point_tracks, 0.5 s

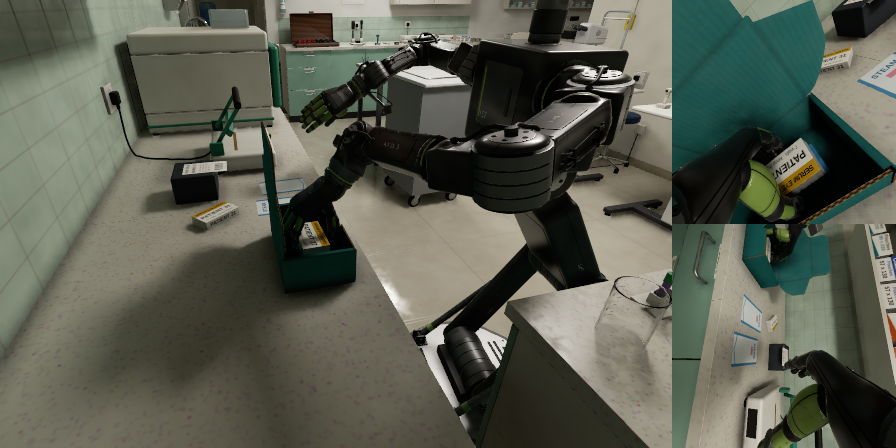R -53 -294 1142, -66 49 57, -46 33 -82, 96, tips 15 -12 123, 21 106 124, 4 106 125, -13 107 122, -28 104 102. L -52 28 789, 1 87 49, 97 -13 21, 64, tips 15 -7 125, 21 -87 125, 4 -87 125, -12 -87 121, -28 -88 109. Base. Camera 464, 0 -87 -50
0: (344.5, 97.5, 1.074)
1: (326.7, 122.5, 1.190)
2: (307.2, 126.9, 1.095)
3: (0.015, -0.012, 0.123)
4: (0.021, 0.106, 0.124)
5: (0.004, 0.106, 0.125)
6: (-0.013, 0.107, 0.122)
7: (-0.028, 0.104, 0.102)
10: (306.8, 182.7, 0.730)
11: (329.6, 233.6, 0.797)
12: (289.5, 239.3, 0.780)
13: (0.015, -0.007, 0.125)
14: (0.021, -0.087, 0.125)
15: (0.004, -0.087, 0.125)
16: (-0.012, -0.087, 0.121)
17: (-0.028, -0.088, 0.109)
base: (0.000, 0.000, 0.000)

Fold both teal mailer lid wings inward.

0: (331.9, 91.8, 1.023)
1: (319.5, 126.0, 1.127)
2: (299.8, 127.2, 1.055)
3: (0.015, 0.005, 0.126)
4: (0.021, 0.096, 0.127)
5: (0.004, 0.097, 0.126)
6: (-0.012, 0.097, 0.122)
7: (-0.028, 0.099, 0.105)
10: (314.8, 152.4, 0.673)
11: (334.7, 208.0, 0.747)
12: (297.1, 212.8, 0.731)
13: (0.015, -0.013, 0.125)
14: (0.021, -0.081, 0.125)
15: (0.004, -0.083, 0.125)
16: (-0.012, -0.083, 0.121)
17: (-0.028, -0.084, 0.109)
